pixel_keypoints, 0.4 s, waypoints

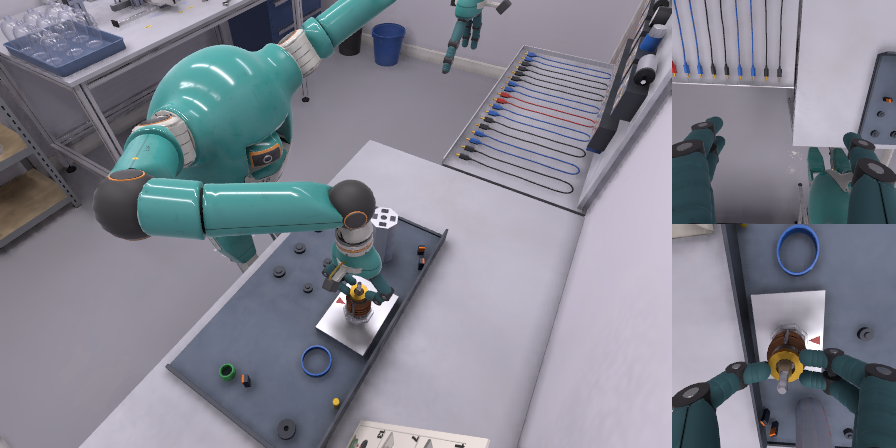R 45 132 717, 10 68 72, -83 -34 44, 27, tips 0 -21 129, 12 22 130, -12 22 130. L 296 -409 910, 2 66 76, -55 64 -54, 126, tips 0 75 145, 12 -74 147, -12 -74 147. Base. Camera 728, -2 -65 -76

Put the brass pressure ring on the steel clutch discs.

R519548511529611515515601505t500504498i500495498m500496499 L633163500 B500500500
